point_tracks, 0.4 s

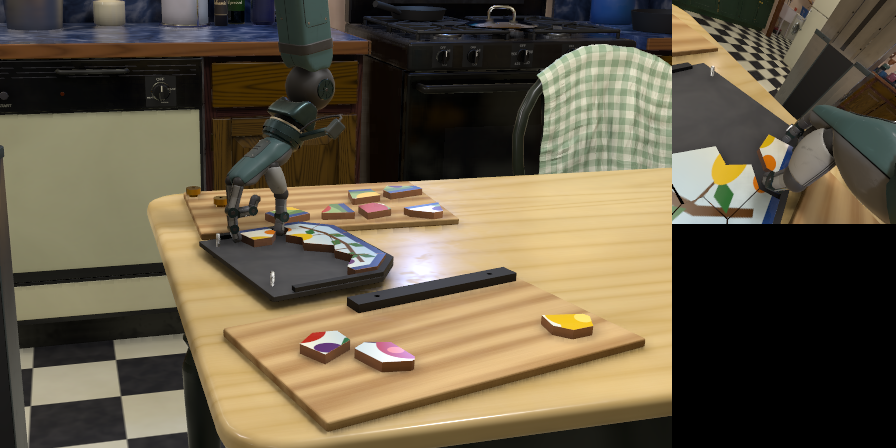R -117 9 1391, 6 99 16, -86 13 -49, 35, tips 15 12 124, 15 81 126, 7 44 73. Base. Camera 1198, 2 -96 -29
0: (250.5, 149.1, 1.372)
1: (273.0, 226.7, 1.405)
2: (239.8, 231.6, 1.378)
3: (0.015, 0.012, 0.124)
4: (0.015, 0.081, 0.126)
5: (0.007, 0.044, 0.073)
base: (0.000, 0.000, 0.000)

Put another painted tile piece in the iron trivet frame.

0: (247.2, 140.2, 1.361)
1: (272.9, 217.0, 1.397)
2: (239.7, 223.5, 1.372)
4: (0.015, 0.080, 0.126)
5: (0.007, 0.043, 0.075)
